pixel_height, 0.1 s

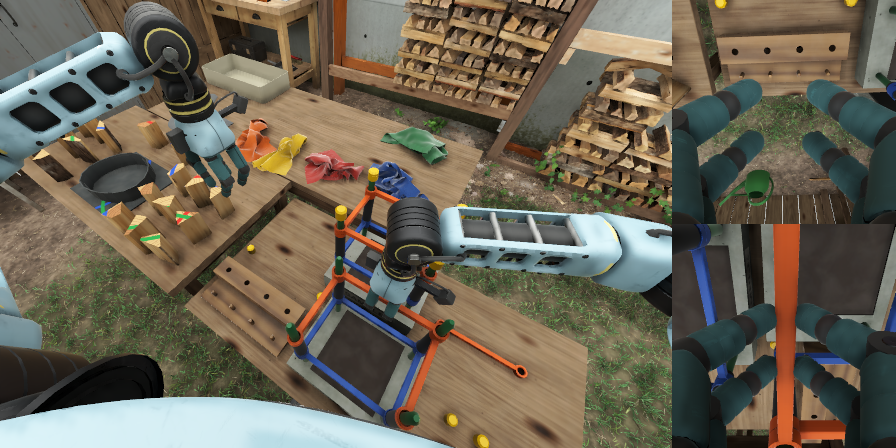R 98 487 188, 0 100 0, -54 0 -84, 7, tips 19 -10 130, 19 13 130, -19 12 130, -19 -11 131. L -206 334 356, 0 100 0, 81 0 -59, 25, tips 19 21 131, 19 -20 131, -19 -21 131, -19 20 131. Base. Camera 798, 0 80 60, 100 0 0

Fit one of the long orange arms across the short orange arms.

R385297311500500500493t500506498i500489496m500490496r500510496 L225179465500500500501t500501500i500500500m500499500r500500500 B500500500
